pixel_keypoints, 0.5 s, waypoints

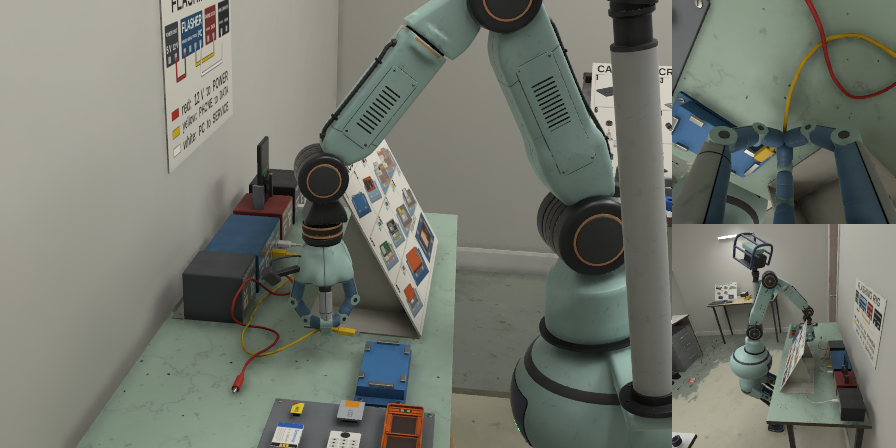R -16 162 1329, 2 93 35, -5 -35 93, 1, tips 0 -8 133, 8 5 132, -6 5 133. Base. Camera 1472, 2 -93 -36

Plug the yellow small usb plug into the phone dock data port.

R473516526480626525469618525t500516487i481489481m521487479 B500500500
